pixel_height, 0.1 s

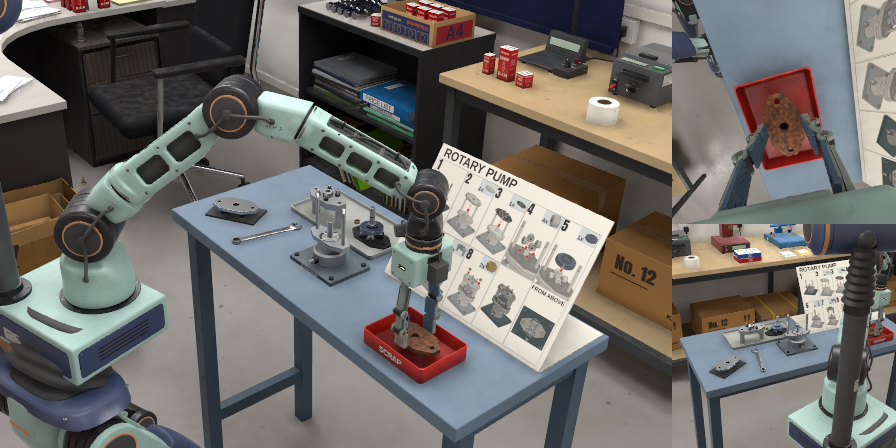R 161 929 1263, -1 100 1, 78 0 63, 58. Base. Camera 981, 1 49 87, 100 -2 0

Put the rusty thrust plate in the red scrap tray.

R413336033500500499488 B500500500
